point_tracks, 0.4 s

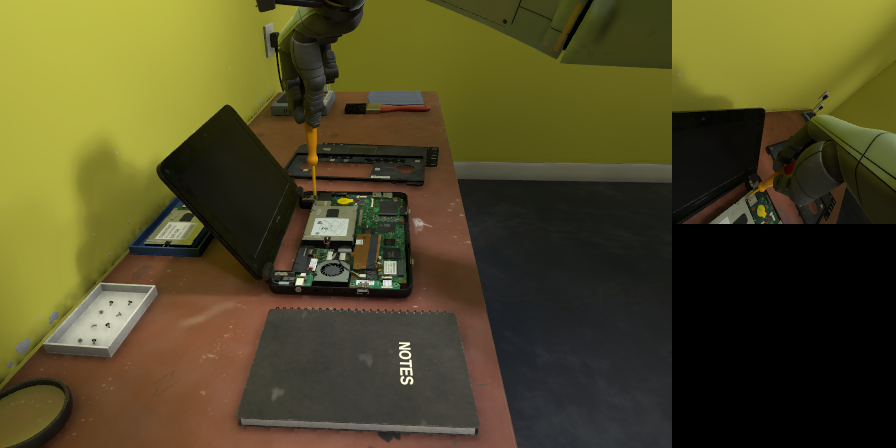R -38 -159 679, 4 83 56, -39 -50 77, 3, tips 19 45 148, 30 66 150, 7 69 150, -14 52 67. Camera 359, -4 -87 -49
0: (301.5, 22.0, 0.612)
1: (311.1, 114.3, 0.670)
2: (305.3, 109.0, 0.688)
3: (0.019, 0.045, 0.148)
4: (0.030, 0.066, 0.150)
5: (0.007, 0.069, 0.150)
6: (-0.014, 0.052, 0.067)

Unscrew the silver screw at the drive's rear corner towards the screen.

0: (295.6, 22.5, 0.614)
1: (305.6, 114.5, 0.672)
2: (307.3, 109.5, 0.688)
3: (0.019, 0.060, 0.143)
4: (0.028, 0.057, 0.146)
5: (0.007, 0.059, 0.145)
6: (-0.014, 0.051, 0.068)
